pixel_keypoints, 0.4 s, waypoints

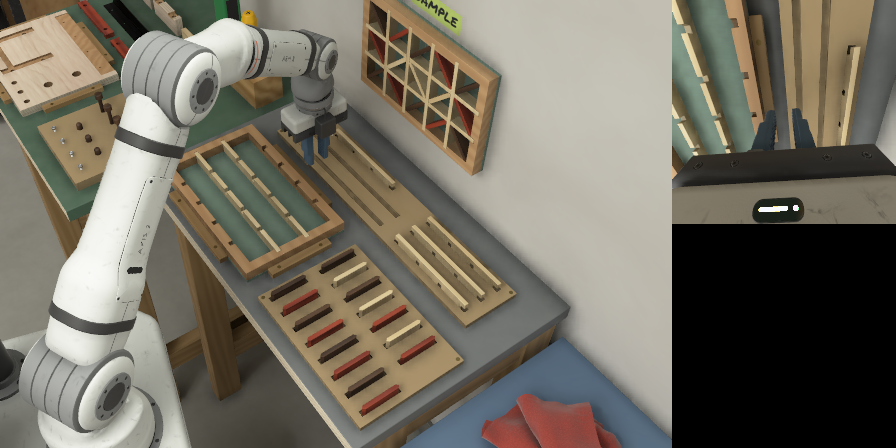R -37 -129 1439, 1 65 76, 82 -44 37, 20. Camera 1049, 0 -66 -75

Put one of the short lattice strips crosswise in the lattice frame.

R521306527513386526530373525
